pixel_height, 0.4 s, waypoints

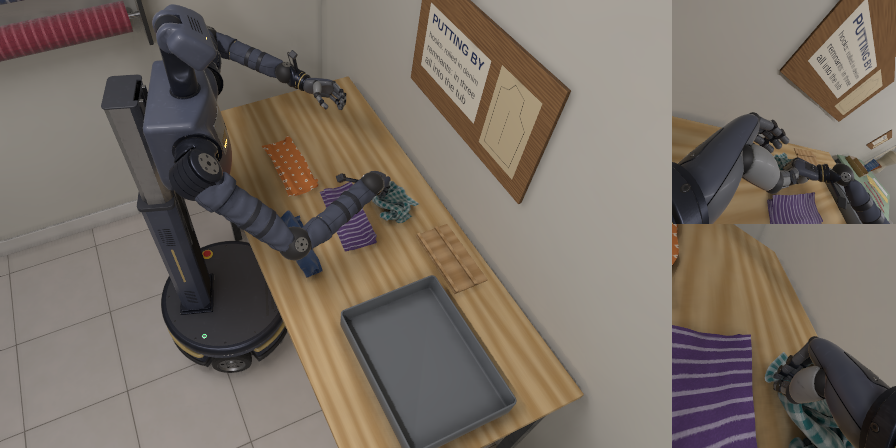R 138 1394 1203, 2 100 8, 26 -8 96, 0, tips 16 38 125, 21 50 126, 5 50 126, -13 47 122, -27 49 109. L 4 1173 1412, 35 15 -92, -93 0 -36, 40, tips 15 -19 124, 21 -74 125, 4 -74 125, -13 -75 122, -28 -77 109. Base. Camera 1414, 1 79 61, 100 -1 0

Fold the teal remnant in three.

R371193022501499500500t504537480i497479489m500488493r500500500l499501500 L332103241501500501499t500500500i500500500m500500500r500500500l500500500 B500500500
